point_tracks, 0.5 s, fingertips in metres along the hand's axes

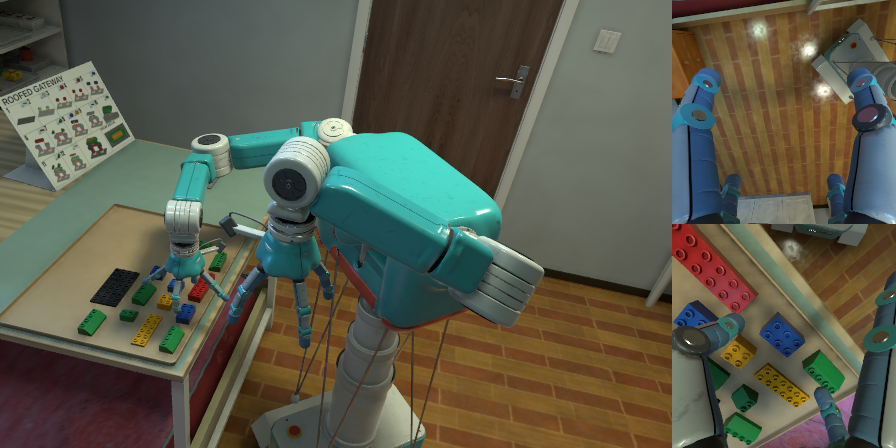R -346 161 1236, -13 82 55, -14 54 -83, 89, tips 0 -51 123, 95 0 110, 0 51 124, -96 0 109. L -75 114 758, -14 83 55, -47 -54 70, 126, tips 0 73 123, 73 0 123, 0 -73 123, -73 0 123. Base. Camera 1702, 14 -82 -55
0: (184.0, 251.5, 1.170)
1: (193.7, 277.8, 1.282)
2: (176.2, 308.5, 1.191)
3 thumb: (0.000, -0.051, 0.123)
4 index: (0.095, 0.000, 0.110)
5 middle: (0.000, 0.051, 0.124)
6 ring: (-0.096, 0.000, 0.109)
10: (289.5, 234.3, 0.692)
11: (262.6, 272.0, 0.809)
12: (303.8, 339.0, 0.707)
13 thumb: (0.000, 0.073, 0.123)
14 index: (0.073, 0.000, 0.123)
15 middle: (0.000, -0.073, 0.123)
16 ring: (-0.073, 0.000, 0.123)
base: (0.000, 0.000, 0.000)

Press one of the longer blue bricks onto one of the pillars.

0: (184.0, 271.0, 1.200)
1: (190.8, 299.4, 1.298)
2: (179.1, 320.8, 1.236)
3 thumb: (0.000, -0.031, 0.123)
4 index: (0.097, 0.000, 0.108)
5 middle: (0.000, 0.032, 0.124)
10: (289.5, 234.4, 0.692)
11: (262.6, 272.1, 0.809)
12: (303.8, 339.1, 0.707)
